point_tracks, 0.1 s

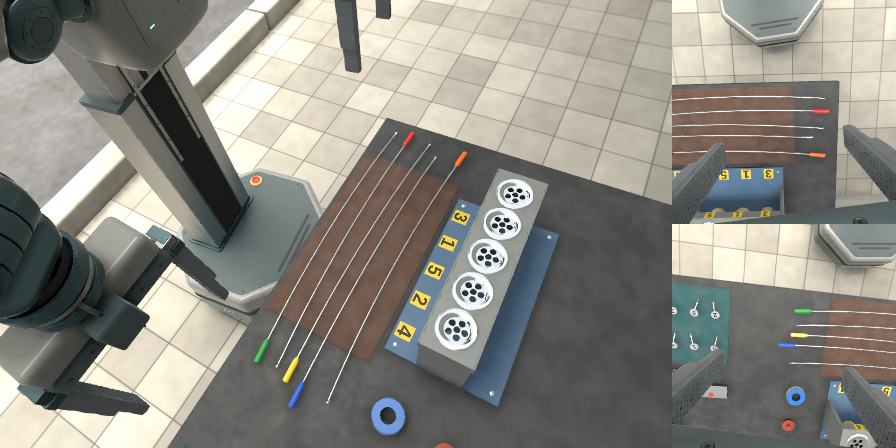R -173 129 461, 17 48 86, 51 -79 34, 128. L 53 -301 679, 12 52 84, 38 -81 45, 128. Camera 755, -12 -52 -84
0: (104.8, 308.5, 0.358)
1: (129.5, 406.1, 0.436)
2: (216.9, 285.1, 0.486)
10: (363.1, -44.0, 0.578)
11: (383.4, 8.0, 0.712)
12: (350.9, 64.7, 0.646)

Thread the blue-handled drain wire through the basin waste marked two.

0: (92.3, 339.5, 0.374)
1: (122.9, 411.2, 0.467)
2: (217.7, 307.7, 0.491)
10: (363.2, -44.0, 0.578)
11: (383.5, 8.0, 0.712)
12: (351.0, 64.7, 0.647)
